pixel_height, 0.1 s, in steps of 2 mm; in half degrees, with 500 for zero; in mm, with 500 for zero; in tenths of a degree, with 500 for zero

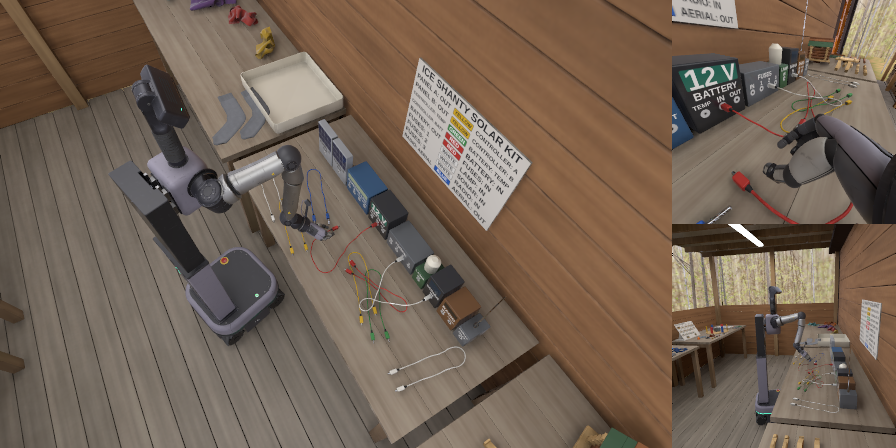R -12 1467 851, 54 71 44, 64 0 -77, 15, tips 12 20 104, 13 58 105, 5 37 62, -8 34 56. Base. Camera 2340, 1 86 52, 100 -1 0

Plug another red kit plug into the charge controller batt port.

R323226430500524501501t500500500i500500500m500500500r500500500 B500500500
